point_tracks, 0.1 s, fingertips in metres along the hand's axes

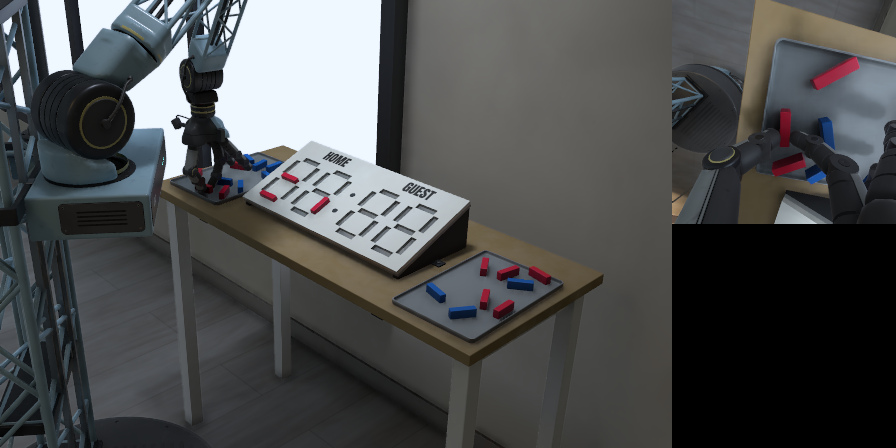R -328 -107 2062, -2 91 42, 59 -33 74, 11, tips 0 -17 177, 30 125 157, 0 17 179, -30 125 157. Base. Camera 822, 1 -90 -43
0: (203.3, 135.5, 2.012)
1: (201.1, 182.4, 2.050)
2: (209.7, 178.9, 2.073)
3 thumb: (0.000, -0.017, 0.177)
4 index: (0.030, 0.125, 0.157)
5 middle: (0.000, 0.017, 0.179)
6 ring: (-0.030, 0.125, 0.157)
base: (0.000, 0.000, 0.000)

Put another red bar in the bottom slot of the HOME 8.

0: (203.6, 133.5, 2.008)
1: (203.0, 179.9, 2.051)
2: (208.6, 177.6, 2.066)
3 thumb: (0.000, -0.014, 0.175)
4 index: (0.030, 0.119, 0.162)
5 middle: (0.000, 0.012, 0.177)
6 ring: (-0.030, 0.120, 0.161)
